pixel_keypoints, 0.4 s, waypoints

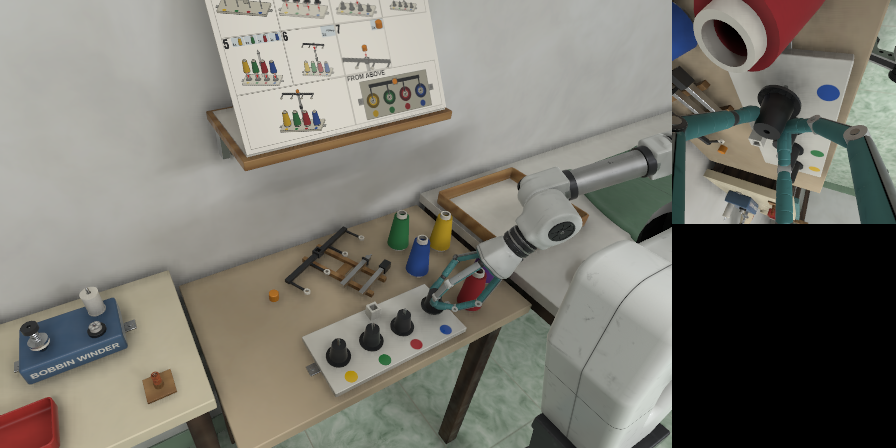R 217 168 938, -61 61 50, -1 63 -78, 17, tips 0 -34 199, 4 3 199, -5 3 199. Camera 787, 2 -78 -63

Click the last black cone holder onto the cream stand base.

R641574508595603519600637495t500539487i457474470m544474470
